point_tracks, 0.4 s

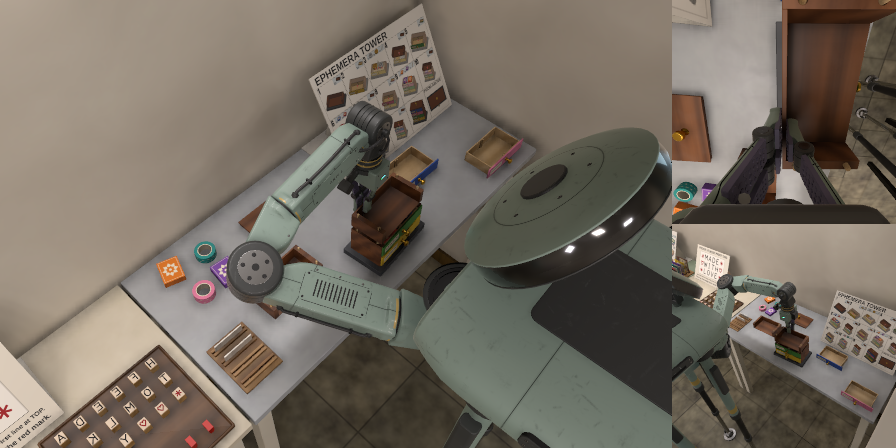R 63 -45 1350, 0 60 80, 78 50 -37, 3. Base. Camera 2005, 0 -59 -81
0: (365.4, 166.7, 1.253)
1: (359.1, 200.2, 1.354)
2: (367.4, 205.3, 1.346)
base: (0.000, 0.000, 0.000)

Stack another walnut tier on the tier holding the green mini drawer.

0: (365.4, 169.8, 1.259)
1: (359.8, 203.3, 1.360)
2: (366.9, 207.6, 1.352)
